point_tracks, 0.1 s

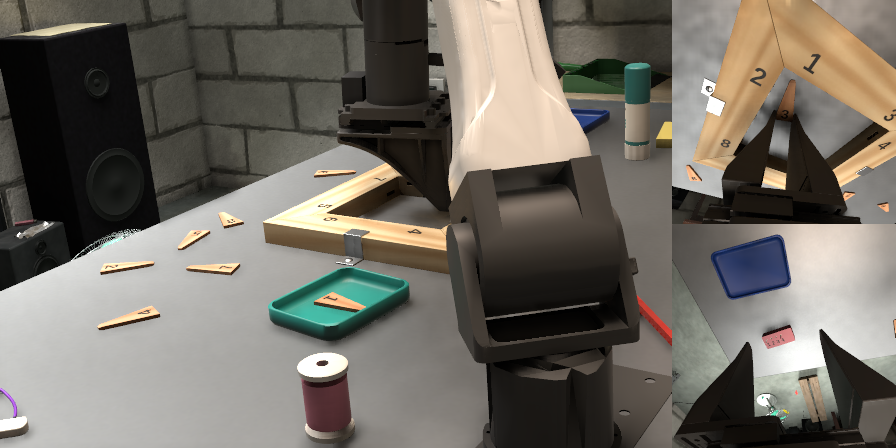R 187 -230 1088, 12 95 29, -61 30 -73, 75. L 103 -26 863, 5 94 35, -31 35 -89, 19. Camera 1079, -10 -94 -32
0: (487.4, -82.3, 1.053)
1: (514.4, 19.4, 1.122)
2: (474.7, 31.4, 1.053)
10: (444.5, 65.2, 0.821)
11: (442.0, 201.2, 0.846)
12: (450.4, 187.8, 0.880)

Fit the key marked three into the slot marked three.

10: (427.9, 65.3, 0.825)
11: (428.7, 198.8, 0.854)
12: (435.5, 188.9, 0.879)
